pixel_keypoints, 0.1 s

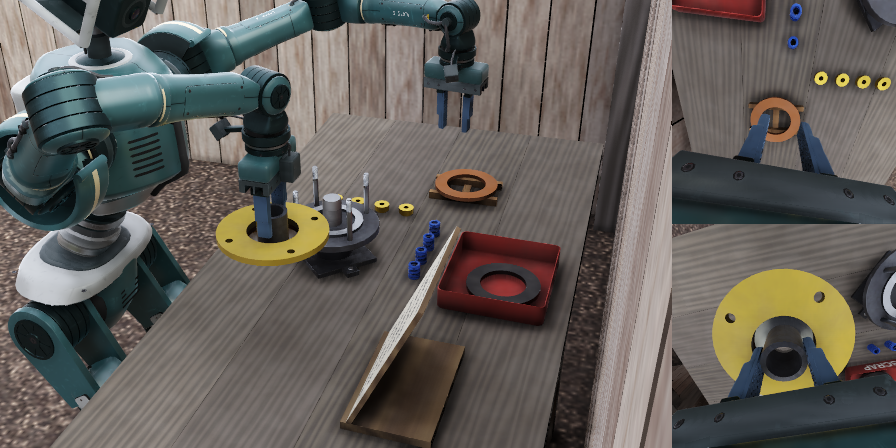R -96 -5 1337, 2 86 51, 33 -49 81, 46. L 226 -193 1696, 3 86 51, -89 -21 40, 36. Base. Camera 898, -3 -86 -51

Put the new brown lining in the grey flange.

R430379498427500501442474495 L614251528598334527625340527
